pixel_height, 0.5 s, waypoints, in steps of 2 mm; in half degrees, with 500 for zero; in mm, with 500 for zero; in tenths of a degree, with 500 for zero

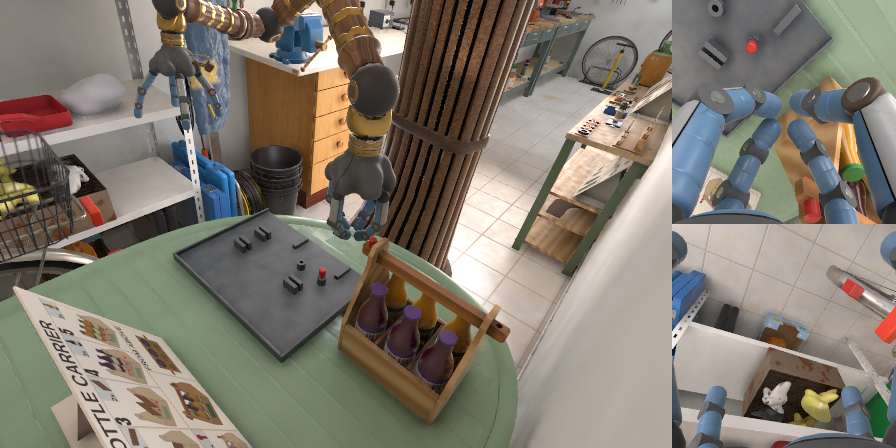R -417 442 1066, -3 100 -9, -89 -7 -44, 195, tips 0 -110 179, 109 0 179, 0 109 179, -109 0 179. L 78 466 600, 0 100 0, 67 0 74, 18, tips 0 21 176, 17 0 175, 0 -17 176, -19 0 176. Base. Camera 1384, 6 60 79, 100 -10 0

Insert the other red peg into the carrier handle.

R179111471500500500500m500500500 L324257407514500514511t500504502i508500503m500492503r494500503 B500500500
